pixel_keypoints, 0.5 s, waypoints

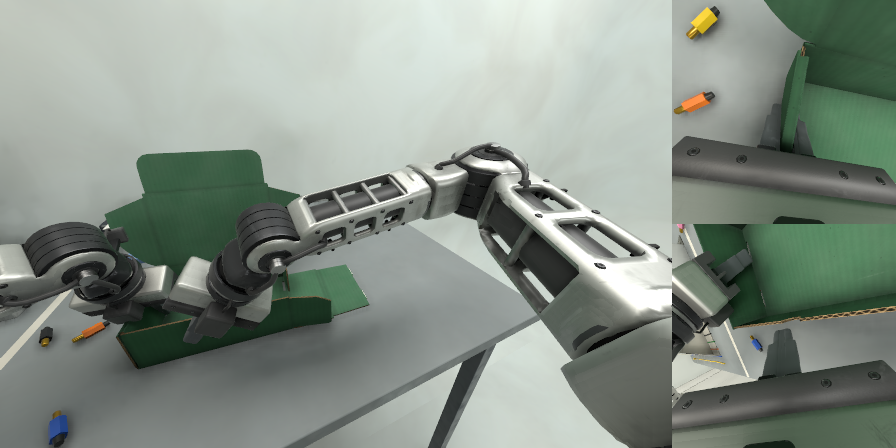R -204 157 325, -63 68 38, 77 45 46, 0. L -335 160 425, -15 60 79, 96 -11 26, 9. Base. Head -25 27. Camera 357, 0 -89 -45

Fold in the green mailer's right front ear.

R465584536424663537437665534 L288592503333625501318629505 B500500500
